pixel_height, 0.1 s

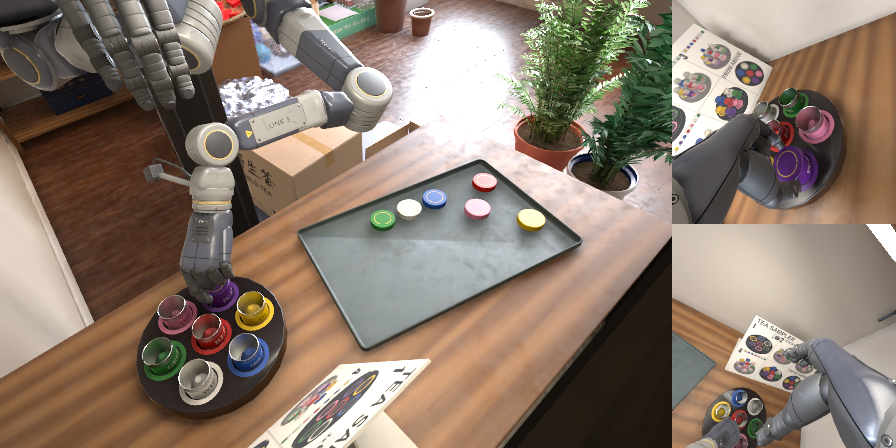R -174 154 364, 0 100 0, 49 0 -87, 96, tips 15 -12 123, 21 106 124, 4 106 125, -13 107 122, -28 104 102. L -255 555 398, -1 100 -3, 15 3 99, 29, tips 14 -16 124, 14 -76 125, 6 -45 63, -10 -43 56, -22 -41 51. Base. Camera 624, -5 73 69, 100 8 0

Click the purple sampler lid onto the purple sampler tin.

R161061469 L214285061500500500485t503463489i506535489m500500500r500500500l500500500 B500500500
